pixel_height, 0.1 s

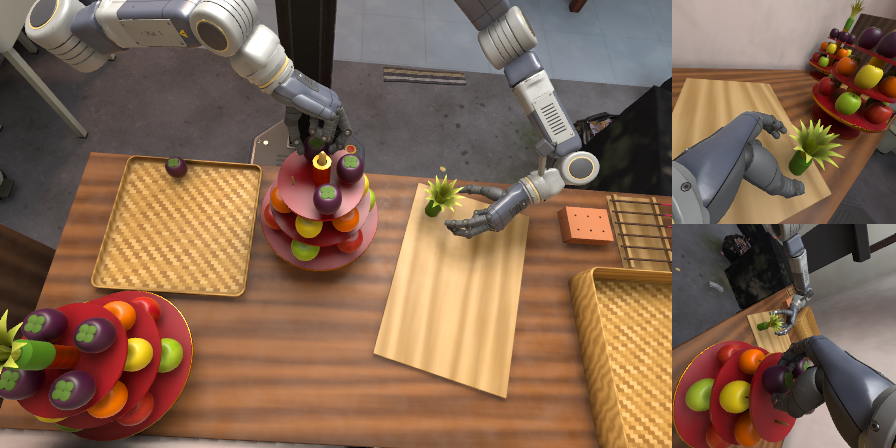R 0 547 364, 5 91 -41, 99 0 12, 37, tips 12 19 124, 23 71 125, 6 70 124, -10 43 56, -22 41 51. L 315 737 341, -73 61 30, 38 0 92, 78, tips 15 0 125, 24 -93 125, 6 -93 126, -10 -40 66, -21 -39 60. Base. Camera 809, 5 93 37, 100 -6 0

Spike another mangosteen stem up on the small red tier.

R316146258501500501486t501507499i500496499m500497499r500500500l501499501 L457207071500500500501t500500500i500500500m500500500r500500499l499500499 B500500500
